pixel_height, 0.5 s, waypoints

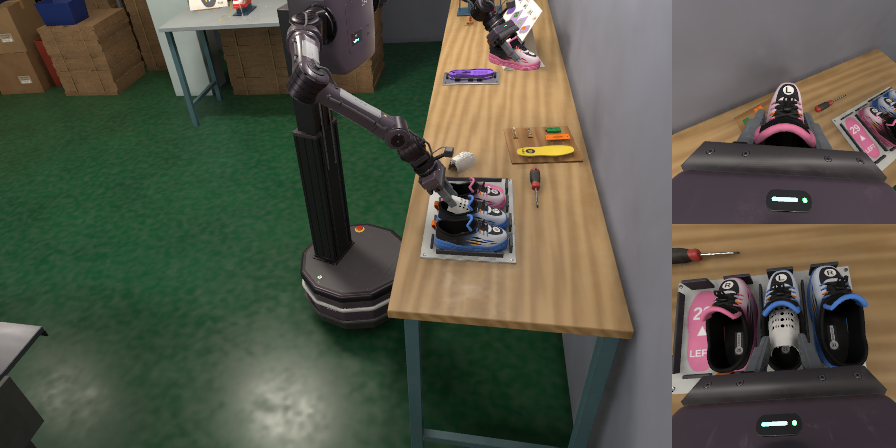R 243 956 1337, 55 82 -13, -23 0 -97, 39. L 555 721 1822, 53 64 -55, -71 0 -70, 53. Base. Camera 1061, -7 60 80, 99 12 0

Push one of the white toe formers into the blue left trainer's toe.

R456203087496500485515 L519053340500500500488 B500500500
